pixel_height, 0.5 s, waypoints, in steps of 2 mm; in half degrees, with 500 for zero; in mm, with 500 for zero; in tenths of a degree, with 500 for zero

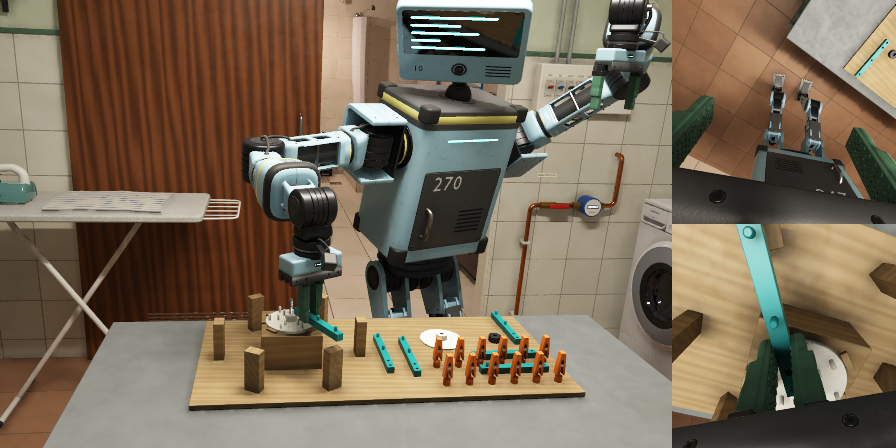R -32 461 1000, 0 100 0, -80 0 -60, 13. L 639 72 1355, 0 100 0, -88 0 -48, 110. Base. Camera 1445, 1 27 96, 100 -4 0

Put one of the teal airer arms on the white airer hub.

R307319487500500500487 L612103687 B500500500
